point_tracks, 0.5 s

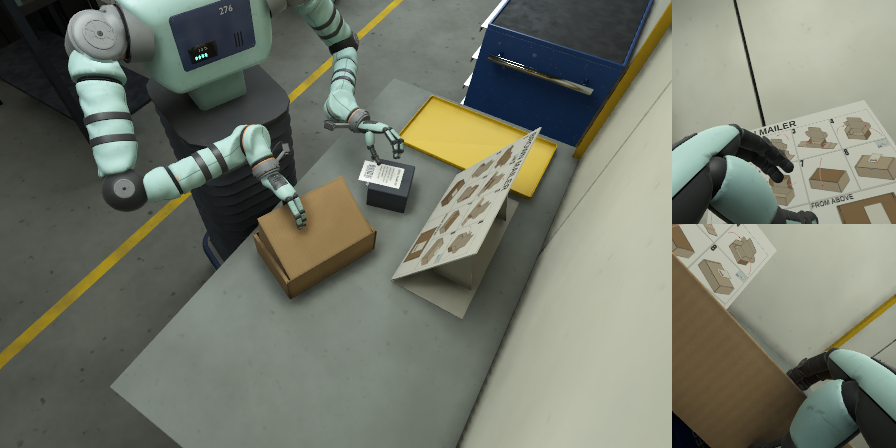R -99 -17 1014, 20 80 57, 52 40 -75, 56, tips 13 8 105, 18 74 106, 3 79 105. L 130 -169 1081, 31 95 3, -76 23 61, 40, tips 13 -13 104, 18 -65 106, 3 -66 105. Base. Camera 1773, 1 -58 -81
0: (279.6, 172.3, 0.946)
1: (286.6, 209.8, 1.043)
2: (300.8, 222.1, 0.986)
3: (0.013, 0.008, 0.105)
4: (0.018, 0.074, 0.106)
5: (0.003, 0.079, 0.105)
10: (371.8, 111.7, 1.078)
11: (376.6, 160.5, 1.100)
12: (396.0, 153.0, 1.063)
13: (0.013, -0.013, 0.104)
14: (0.018, -0.065, 0.106)
15: (0.003, -0.066, 0.105)
base: (0.000, 0.000, 0.000)

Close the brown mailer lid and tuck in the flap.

0: (274.7, 175.5, 0.990)
1: (288.0, 217.0, 1.065)
2: (297.6, 222.7, 1.014)
3: (0.013, 0.014, 0.105)
4: (0.017, 0.068, 0.106)
5: (0.003, 0.078, 0.105)
10: (371.8, 111.8, 1.078)
11: (376.6, 160.6, 1.100)
12: (396.0, 153.1, 1.063)
13: (0.013, -0.014, 0.104)
15: (0.003, -0.065, 0.105)
